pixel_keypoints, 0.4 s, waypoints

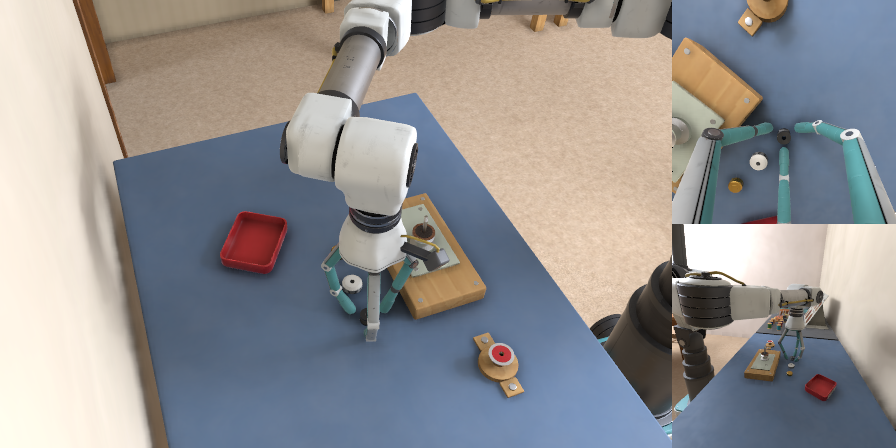R 44 125 889, 0 67 75, -86 39 -35, 39, tips 0 -26 200, 22 12 199, -22 13 200. Camera 759, 0 -67 -75

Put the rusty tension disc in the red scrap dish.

R535546492550613494511643491t500497500i503502500m497501500
